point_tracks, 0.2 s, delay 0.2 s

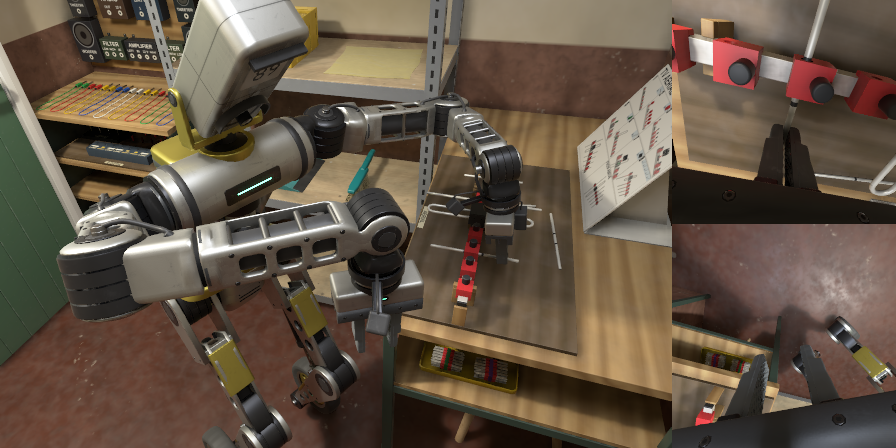R 56 161 660, 5 79 61, -98 15 -11, 35. L 332 64 940, 21 80 56, 34 -59 73, 4. Base. Camera 1547, -5 -79 -61
0: (375.2, 276.8, 0.587)
1: (394.1, 334.6, 0.664)
2: (356.2, 341.7, 0.657)
10: (500.0, 205.5, 0.874)
11: (501.7, 251.1, 0.949)
12: (500.7, 259.0, 0.931)
base: (0.000, 0.000, 0.000)

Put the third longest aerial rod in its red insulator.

0: (375.3, 276.8, 0.587)
1: (394.1, 334.7, 0.664)
2: (356.2, 341.8, 0.657)
10: (498.4, 205.4, 0.875)
11: (499.9, 251.6, 0.949)
12: (499.1, 258.2, 0.934)
